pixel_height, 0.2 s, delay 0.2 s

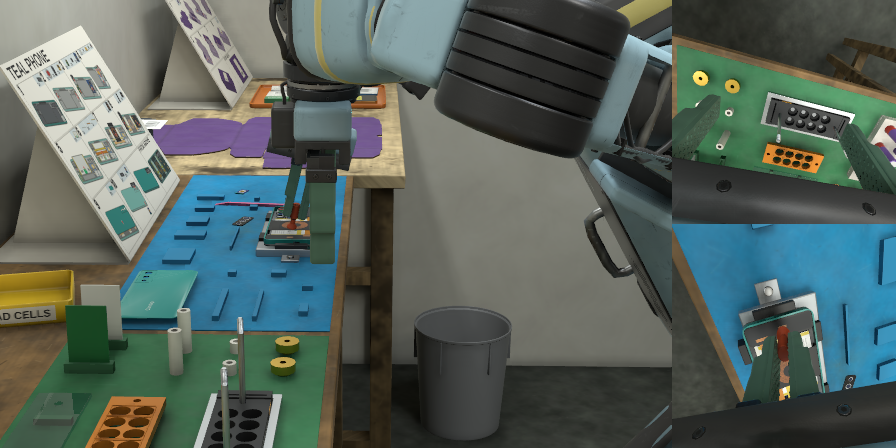R -56 415 1422, -24 97 3, -97 -24 2, 9. L -13 294 943, -1 100 1, 0 1 -100, 110. Base. Camera 477, 0 29 96, 100 0 0

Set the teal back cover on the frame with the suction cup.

R290199074499500472491 L322228182500500500500 B500500500
